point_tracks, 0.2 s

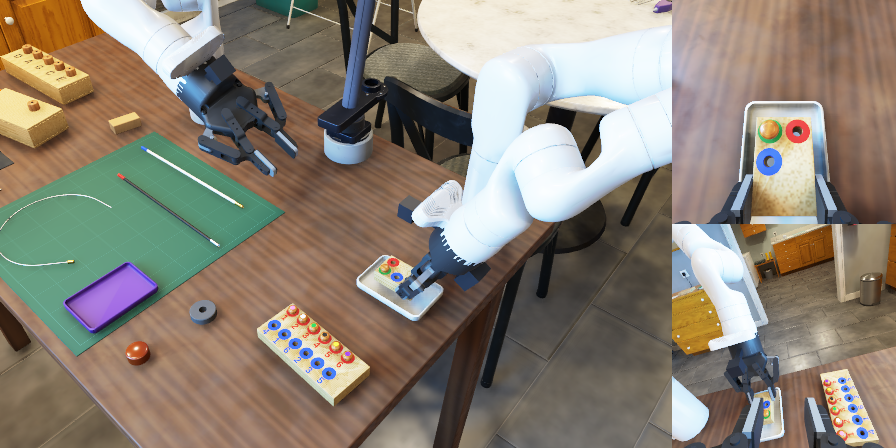R -84 -97 790, 71 70 -11, -69 65 -31, 33. L 122 83 892, -36 45 82, 65 -51 56, 44. Camera 1507, 0 -74 -67
0: (210.5, 90.4, 0.803)
1: (286.1, 138.5, 0.798)
2: (257.7, 162.7, 0.781)
10: (457.5, 244.6, 0.794)
11: (427.5, 266.2, 0.910)
12: (403.4, 290.0, 0.874)

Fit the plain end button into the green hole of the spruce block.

0: (210.5, 90.4, 0.803)
1: (286.0, 138.5, 0.798)
2: (257.7, 162.7, 0.781)
10: (456.0, 249.5, 0.801)
11: (424.6, 272.4, 0.914)
12: (404.4, 292.5, 0.884)
